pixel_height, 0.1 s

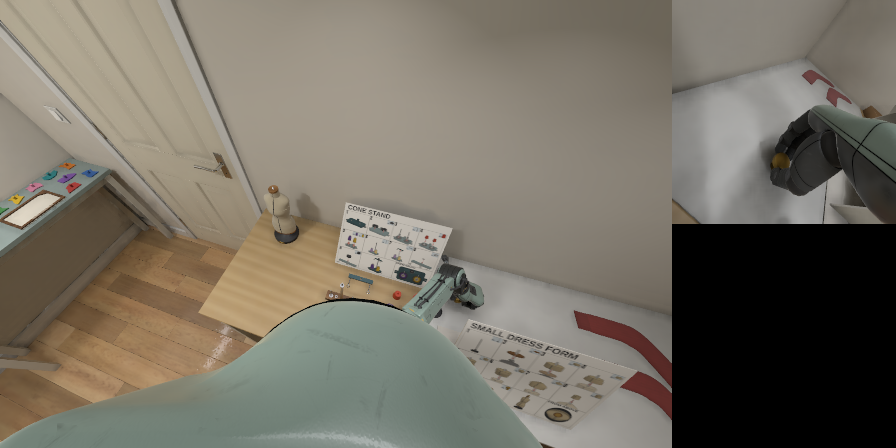R 506 952 306, 0 100 0, 99 0 -17, 23, tips 20 35 149, 31 77 150, 8 77 150, -14 48 79. Base. Head 12 54. Camera 983, 0 81 58, 100 0 0

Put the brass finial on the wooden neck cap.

R458298031500500500484t501515495i499493498m500494497r500500496 B500500500 E500500
